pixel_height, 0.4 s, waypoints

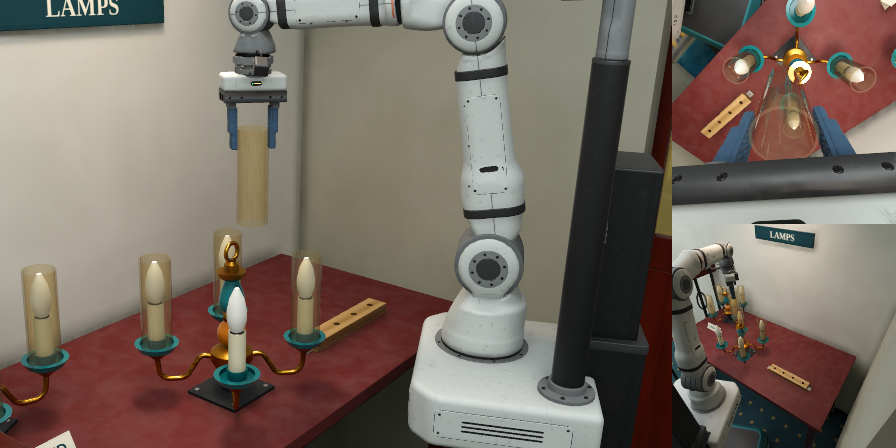R -136 313 1447, 0 100 0, -94 0 -33, 58. Camera 809, 1 30 95, 100 -4 0

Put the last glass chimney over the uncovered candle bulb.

R240156492499500500495
